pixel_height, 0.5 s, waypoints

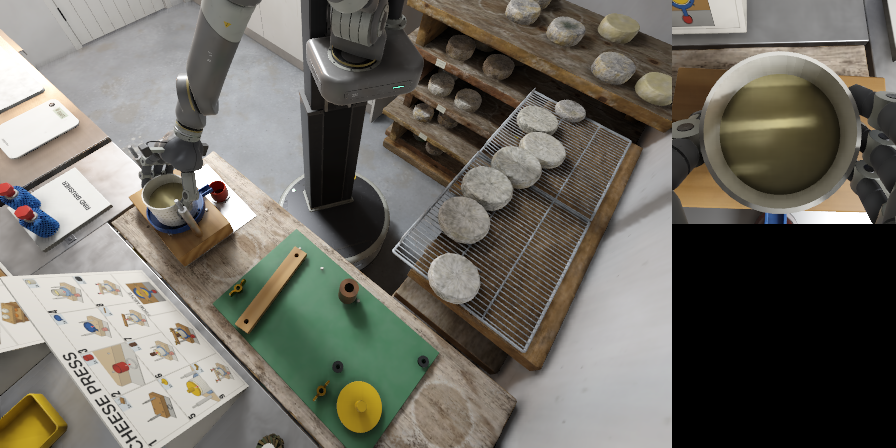R -396 730 478, -44 80 -42, -69 0 72, 103, tips 0 -67 176, 30 55 178, 0 60 178, -30 55 178. Base. Camera 856, 4 88 48, 100 -5 0

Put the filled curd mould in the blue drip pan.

R169193123500500500512t500493500i500509500m500507500r500509500 B500500500
